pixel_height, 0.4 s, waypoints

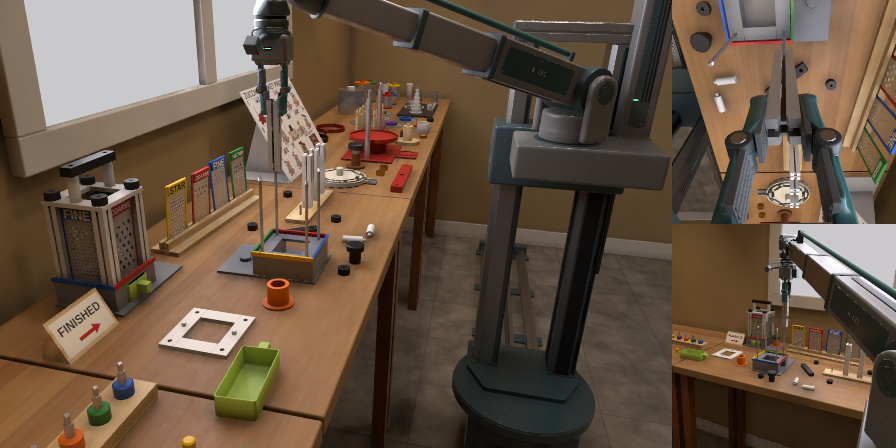R -117 188 1076, 0 100 0, -97 0 22, 21. Base. Camera 508, 1 37 93, 100 -2 0

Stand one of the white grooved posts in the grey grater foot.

R274144244500500500492
